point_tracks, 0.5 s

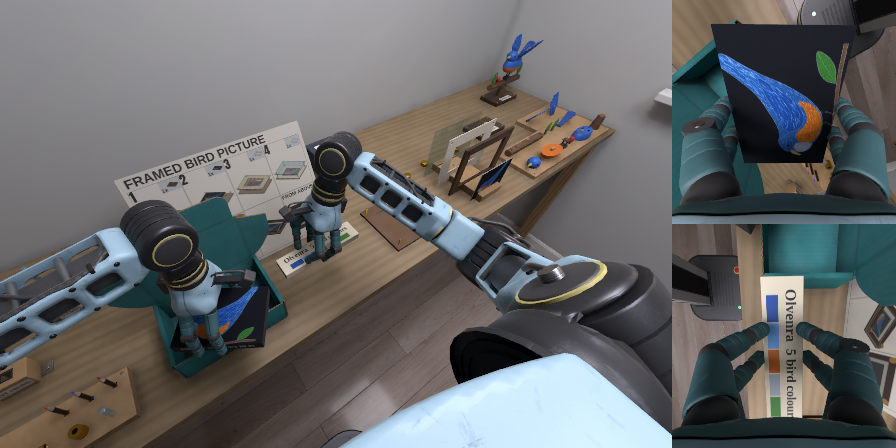R -54 53 626, -27 76 59, -57 -62 54, 26, tips 19 -22 129, 19 20 129, -19 27 131, -19 -28 131. L -209 160 521, 1 67 75, 5 74 -67, 103, tips 19 59 132, 19 -60 132, -19 -60 132, -19 59 133. Base. Head -34 49. Camera 659, 0 -66 -75
0: (323.4, 202.6, 0.554)
1: (315.5, 255.5, 0.613)
2: (304.0, 241.0, 0.638)
3: (0.019, -0.022, 0.129)
4: (0.019, 0.020, 0.129)
5: (-0.019, 0.027, 0.131)
6: (-0.019, -0.028, 0.131)
10: (190.7, 278.1, 0.432)
11: (208.0, 349.8, 0.481)
12: (223.1, 283.3, 0.562)
13: (0.019, 0.059, 0.132)
14: (0.019, -0.060, 0.132)
15: (-0.019, -0.060, 0.132)
16: (-0.019, 0.059, 0.133)
base: (0.000, 0.000, 0.000)
head: (-0.600, 0.851)

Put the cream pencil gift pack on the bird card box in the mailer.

0: (323.5, 202.6, 0.554)
1: (313.6, 253.1, 0.617)
2: (305.9, 243.3, 0.634)
3: (0.019, -0.016, 0.128)
4: (0.019, 0.009, 0.125)
5: (-0.019, 0.009, 0.126)
6: (-0.019, -0.008, 0.125)
10: (190.9, 268.0, 0.495)
11: (221.7, 323.4, 0.556)
12: (204.9, 280.6, 0.615)
13: (0.019, 0.048, 0.135)
14: (0.019, -0.040, 0.136)
15: (-0.019, -0.040, 0.136)
16: (-0.019, 0.038, 0.136)
